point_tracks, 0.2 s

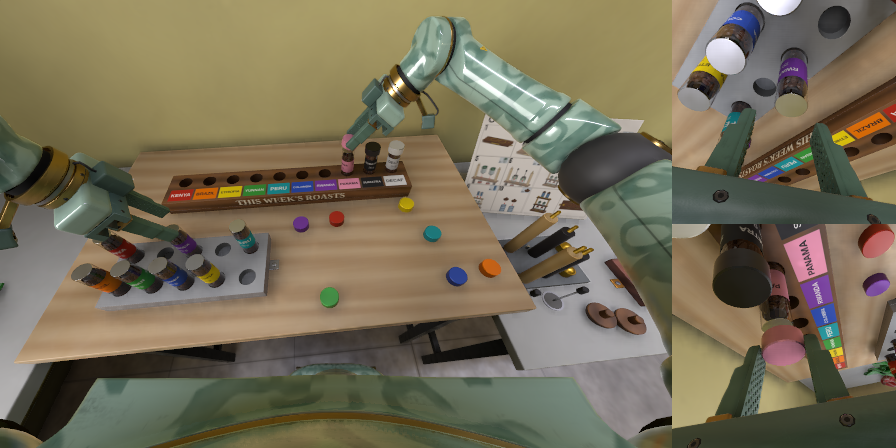R 37 -193 500, -60 41 69, -7 83 -55, 35. L -292 -3 378, 28 35 89, -58 -68 45, 49. Base. Head 0 56. Camera 451, 0 -56 -83
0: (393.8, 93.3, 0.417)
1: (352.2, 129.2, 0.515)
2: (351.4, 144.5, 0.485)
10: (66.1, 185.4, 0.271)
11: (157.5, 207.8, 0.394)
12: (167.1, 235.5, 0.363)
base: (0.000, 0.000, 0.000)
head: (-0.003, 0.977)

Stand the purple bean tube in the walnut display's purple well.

0: (393.7, 94.6, 0.420)
1: (352.2, 131.5, 0.515)
2: (351.6, 143.7, 0.490)
10: (69.8, 188.1, 0.276)
11: (159.0, 209.5, 0.398)
12: (168.6, 236.9, 0.367)
